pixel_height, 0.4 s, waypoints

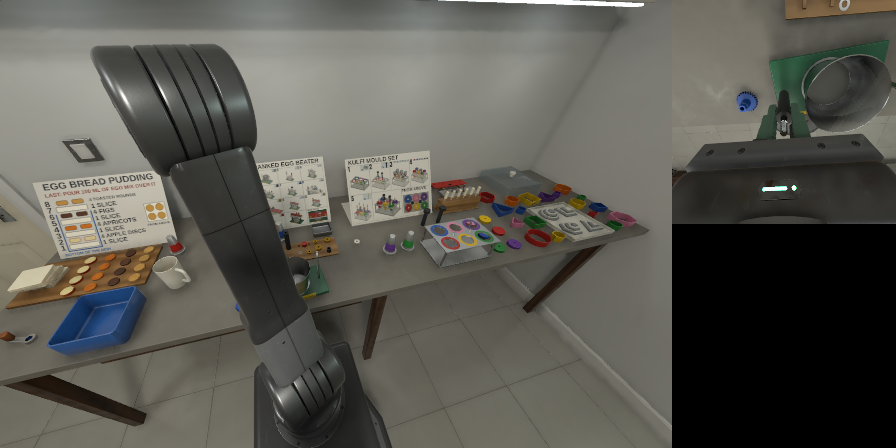R -227 576 435, 0 100 1, 96 0 27, 19. Base. Camera 685, 0 65 76, 100 0 0

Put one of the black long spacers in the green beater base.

R264277092500500500481 B500500500
